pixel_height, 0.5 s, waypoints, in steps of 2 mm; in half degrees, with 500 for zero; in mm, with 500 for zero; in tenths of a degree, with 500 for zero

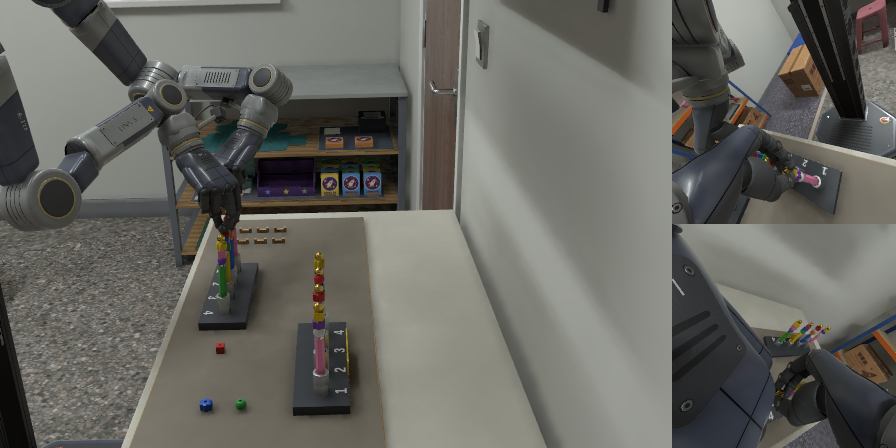R -217 525 1243, 1 100 0, 75 0 -66, 3, tips 15 38 124, 24 58 125, 6 54 125, -10 42 56, -22 41 51. L -219 524 1355, 0 100 0, 66 0 76, 3, tips 16 -37 124, 24 -52 125, 6 -57 126, -10 -42 56, -22 -41 51. Base. Camera 1462, -1 39 92, 100 3 0

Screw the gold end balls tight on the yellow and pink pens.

R221222469500500501497t501511496i499493497m500495498r500501500l501500500 L228200469500500500497t499487496i499503499m500510496r500500500l500500500 B500500500
